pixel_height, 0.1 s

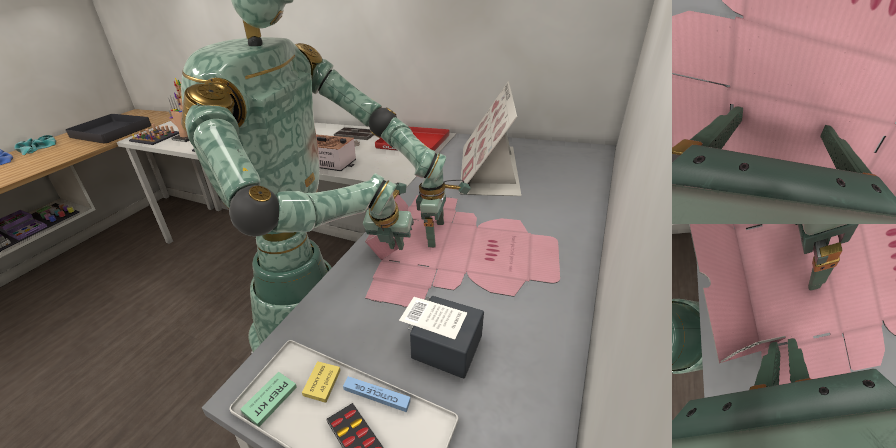R 83 606 851, 21 92 34, 92 -6 -40, 13. L 210 655 964, 8 100 -3, -40 0 -92, 109. Base. Camera 671, -7 52 85, 99 13 0

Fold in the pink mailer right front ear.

R409255065485501514507 L434233006500500501501 B500500500
